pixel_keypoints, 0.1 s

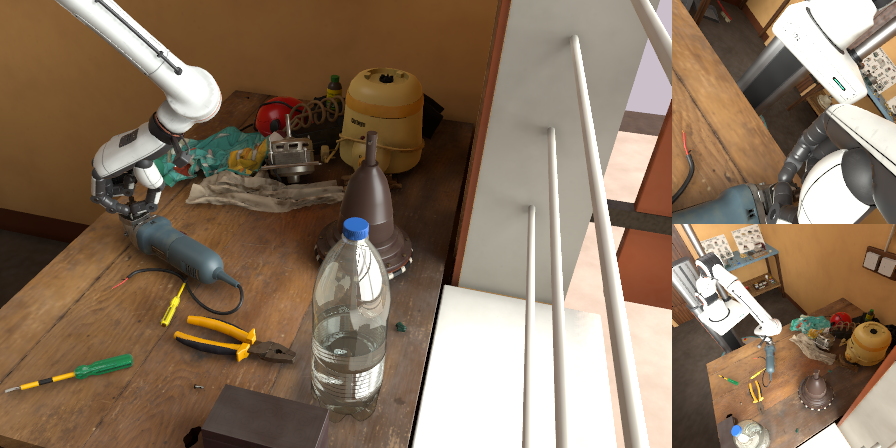R -401 -22 1210, -10 73 68, -99 -1 -14, 0, tips 25 55 155, 26 75 157, 9 63 96, -14 59 85, -31 57 77. Base. Camera 1511, 3 -83 -56

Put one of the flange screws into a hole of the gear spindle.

R287410501t500502499i500497498m500500500r500500500l501500500 B500500500
